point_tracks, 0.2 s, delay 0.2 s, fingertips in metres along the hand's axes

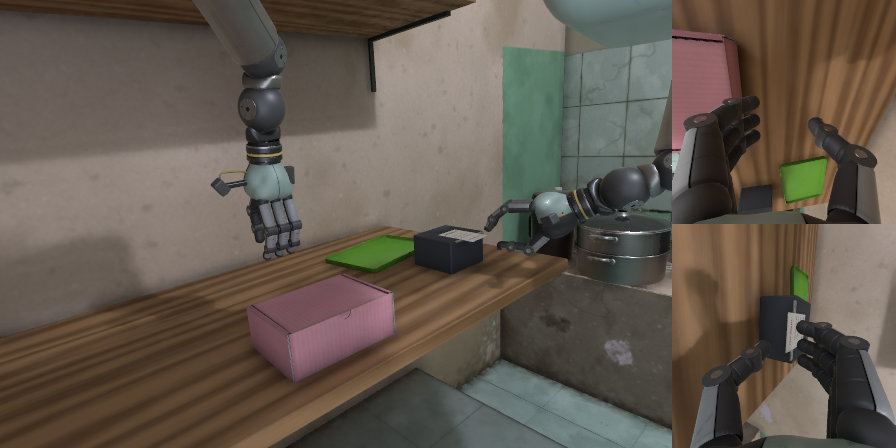R 347 21 857, -72 36 59, -42 -90 3, 30, tips 0 -25 145, 23 23 146, 0 23 146, -23 23 147. L -121 31 731, -1 94 35, -59 -29 75, 56, tips 0 38 145, 23 -36 146, 0 -36 147, -23 -36 146. Base. Camera 332, -9 -97 -22
0: (557.7, 211.6, 0.786)
1: (503.6, 243.6, 0.856)
2: (493.3, 222.3, 0.858)
3 thumb: (0.000, -0.025, 0.145)
4 index: (0.023, 0.023, 0.146)
5 middle: (0.000, 0.023, 0.146)
6 ring: (-0.023, 0.023, 0.147)
10: (264.7, 175.4, 0.689)
11: (258.7, 233.7, 0.760)
12: (278.5, 247.1, 0.703)
13 thumb: (0.000, 0.038, 0.145)
14 index: (0.023, -0.036, 0.146)
15 middle: (0.000, -0.036, 0.147)
16 ring: (-0.023, -0.036, 0.146)
base: (0.000, 0.000, 0.000)

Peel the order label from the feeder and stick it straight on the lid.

0: (551.2, 212.6, 0.793)
1: (497.2, 242.4, 0.863)
2: (488.7, 224.9, 0.865)
3 thumb: (0.000, -0.020, 0.145)
4 index: (0.023, 0.018, 0.146)
5 middle: (0.000, 0.019, 0.146)
6 ring: (-0.023, 0.018, 0.147)
10: (264.5, 175.5, 0.689)
11: (258.4, 233.7, 0.760)
12: (278.2, 247.2, 0.703)
